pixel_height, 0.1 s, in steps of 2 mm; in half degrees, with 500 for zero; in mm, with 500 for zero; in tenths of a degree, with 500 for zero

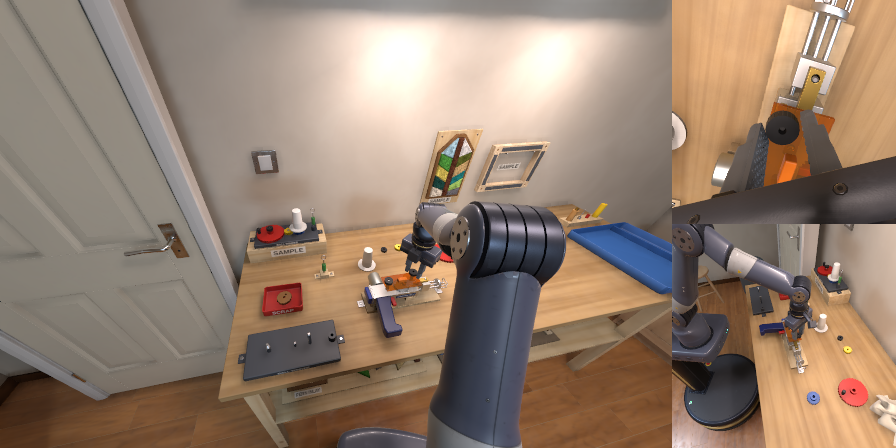R 259 568 507, -1 100 0, 69 0 -72, 31. Base. Camera 1501, 0 59 81, 100 0 0

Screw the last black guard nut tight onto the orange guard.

R413270466500455500469
